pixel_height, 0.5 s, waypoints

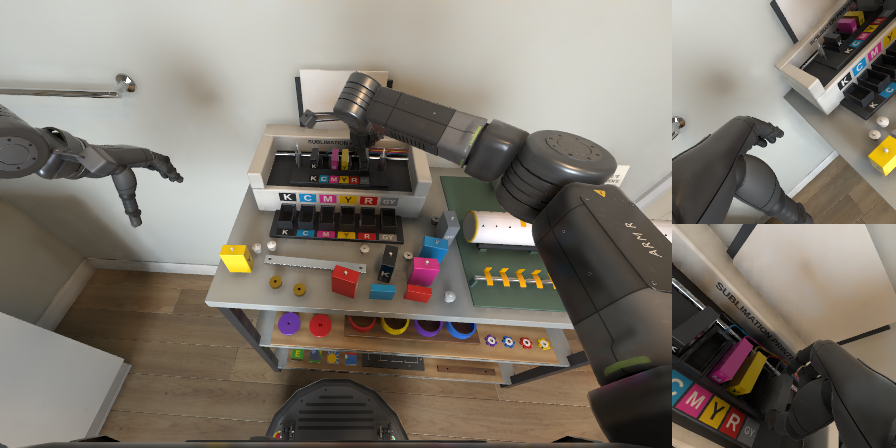R 73 424 560, 21 98 0, 7 -2 100, 29, tips 15 17 125, 15 76 125, 6 45 63, -10 43 56, -22 41 51. L -339 369 358, 0 100 0, -25 0 -97, 96, tips 15 12 123, 21 -106 124, 4 -106 125, -13 -107 122, -28 -104 102. Base. Head 0 50. Camera 562, 0 78 62, 100 0 0

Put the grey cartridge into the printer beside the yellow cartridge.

R364152143499500506504t500497500i500503500m500500501r500500500l501500500 L156196193 B500500500
